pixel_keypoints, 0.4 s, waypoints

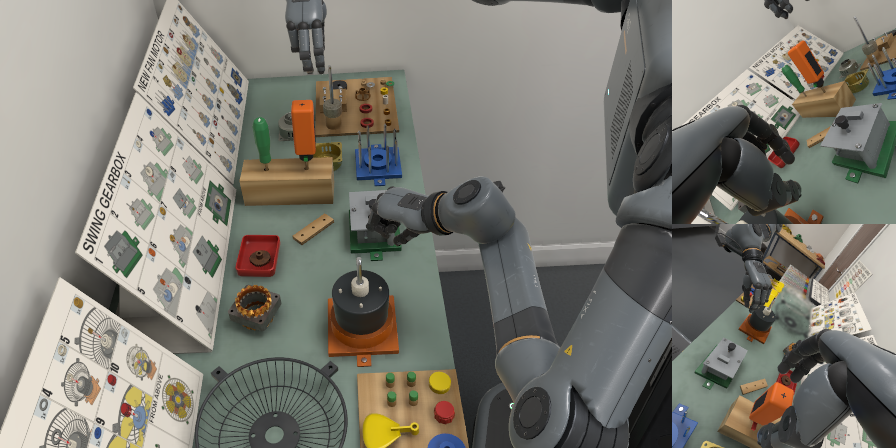R -35 -320 1232, 12 73 67, -10 68 -72, 62, tips 17 8 123, 27 86 125, 6 86 124, -13 40 66. L 92 13 1099, -20 55 81, 78 59 -21, 9, tips 17 -29 124, 25 -64 125, 6 -44 75, -13 -40 67. Base. Camera 933, -6 -71 -70

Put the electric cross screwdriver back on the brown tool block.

done
